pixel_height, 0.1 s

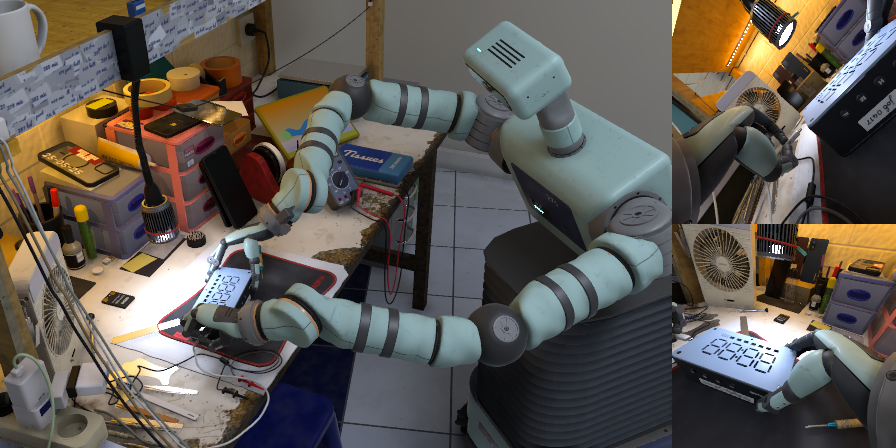R -196 746 969, -18 80 -58, -96 -1 29, 67, tips 11 -1 105, 20 81 107, 4 76 106. L -234 744 808, -54 84 10, 82 55 -18, 0, tips 16 -32 90, 16 -46 92, 5 -38 54. Camera 780, -1 55 84, 100 2 0

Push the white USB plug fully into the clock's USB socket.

R232283026500500499485t501546495i497470500m500489498 L194344031501503512500t501497499i501503498m500500500
